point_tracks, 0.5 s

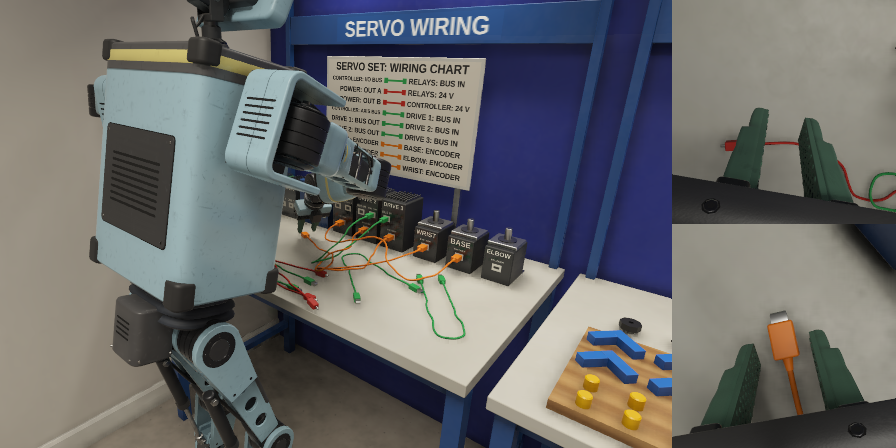R -97 14 1510, -23 66 72, 91 -13 40, 39. L -334 -188 1517, 20 83 51, 67 27 -69, 25. Base. Camera 566, 2 -94 -34
0: (312.8, 202.3, 1.424)
1: (297.7, 228.3, 1.498)
2: (314.0, 226.0, 1.522)
10: (224.0, 133.8, 1.455)
11: (239.2, 168.3, 1.501)
12: (232.3, 165.9, 1.532)
base: (0.000, 0.000, 0.000)

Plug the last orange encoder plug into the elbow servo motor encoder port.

0: (312.4, 207.8, 1.437)
1: (297.5, 233.2, 1.511)
2: (313.8, 230.9, 1.535)
10: (223.9, 133.7, 1.455)
11: (239.2, 168.3, 1.501)
12: (232.3, 165.9, 1.532)
